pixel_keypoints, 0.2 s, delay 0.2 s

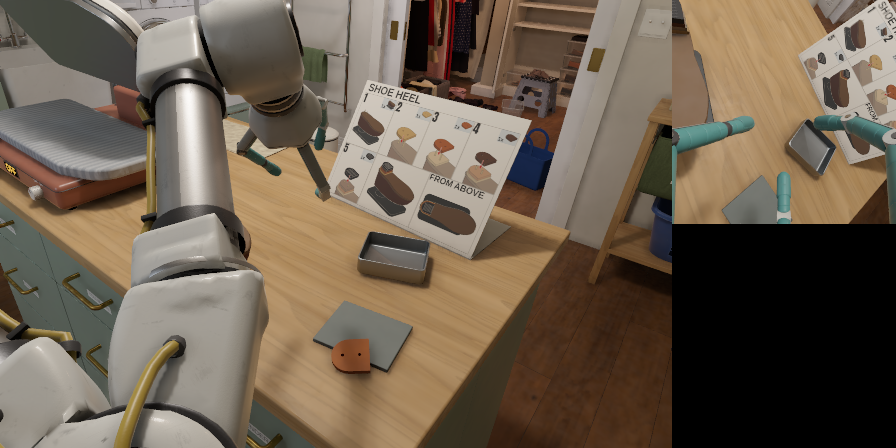R -46 -82 693, 8 28 96, 100 -6 -7, 71, tips 0 -42 199, 36 21 199, -36 21 199. Base. Camera 543, 4 -86 -51

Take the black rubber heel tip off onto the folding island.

R430329567418404545470399551t500504500i496498500m503498500 B500500500
